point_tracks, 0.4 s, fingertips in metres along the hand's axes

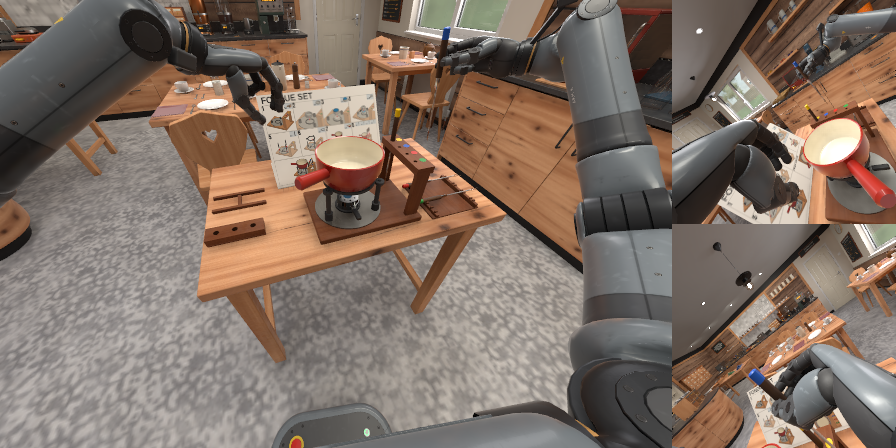R 246 -371 507, -97 20 10, -7 -72 69, 9, tips 17 34 124, 25 60 125, 6 59 125, -14 43 56. L -139 -231 456, 23 49 84, -63 74 -25, 26, tips 17 -25 123, 25 -68 125, 6 -68 124, -13 -40 67. Base. Camera 1288, 0 -70 -71
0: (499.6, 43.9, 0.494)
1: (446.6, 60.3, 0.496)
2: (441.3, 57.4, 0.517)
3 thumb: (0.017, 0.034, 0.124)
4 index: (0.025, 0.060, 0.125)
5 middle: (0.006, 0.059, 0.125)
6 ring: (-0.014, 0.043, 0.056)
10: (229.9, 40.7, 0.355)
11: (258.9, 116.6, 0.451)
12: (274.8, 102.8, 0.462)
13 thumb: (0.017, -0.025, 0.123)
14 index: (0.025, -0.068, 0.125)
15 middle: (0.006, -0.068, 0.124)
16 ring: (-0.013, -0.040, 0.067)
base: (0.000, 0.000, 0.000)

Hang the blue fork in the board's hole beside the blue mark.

0: (475.2, 53.0, 0.498)
1: (422.4, 61.3, 0.495)
2: (419.5, 59.4, 0.509)
3 thumb: (0.017, 0.043, 0.121)
4 index: (0.025, 0.056, 0.124)
5 middle: (0.006, 0.055, 0.123)
6 ring: (-0.013, 0.043, 0.056)
10: (229.8, 40.6, 0.356)
11: (258.8, 116.6, 0.451)
12: (274.7, 102.9, 0.462)
13 thumb: (0.017, -0.026, 0.123)
14 index: (0.026, -0.068, 0.125)
15 middle: (0.006, -0.068, 0.125)
